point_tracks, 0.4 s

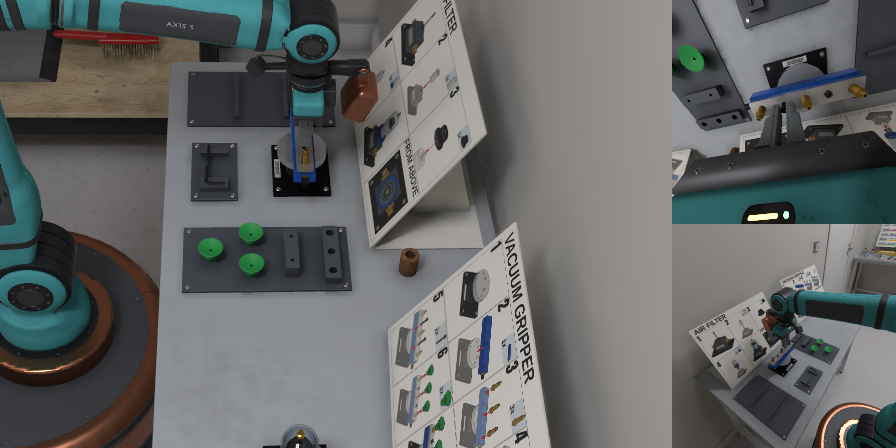R -51 -146 1821, -6 66 75, -5 -75 66, 8. Camera 1370, 7 -67 -74
0: (307.1, 79.9, 1.731)
1: (304.4, 141.0, 1.811)
2: (303.9, 129.1, 1.830)

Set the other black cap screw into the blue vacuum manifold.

0: (307.2, 84.5, 1.740)
1: (303.7, 143.7, 1.822)
2: (303.4, 135.3, 1.835)
